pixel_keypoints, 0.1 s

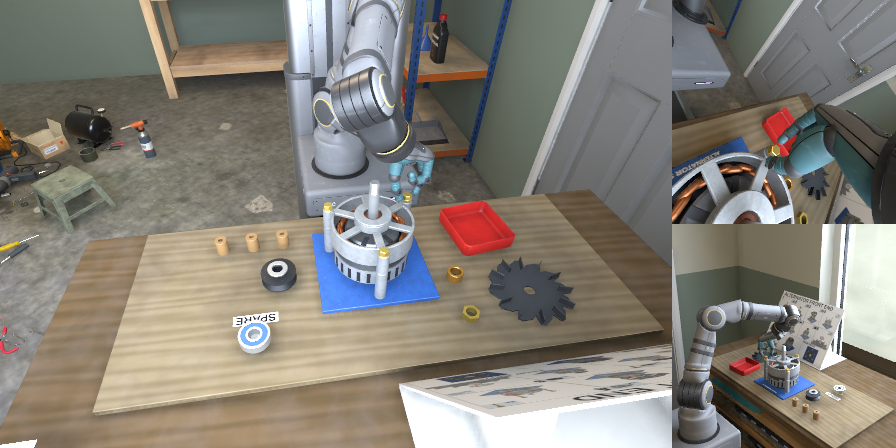R 119 -53 645, 1 74 67, 86 -34 37, 12, tips 12 22 104, 13 57 106, 5 35 60. Base. Camera 527, -1 -74 -67

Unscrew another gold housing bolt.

R582333476563441478581431480t500501500i500499500m500500501 B500500500
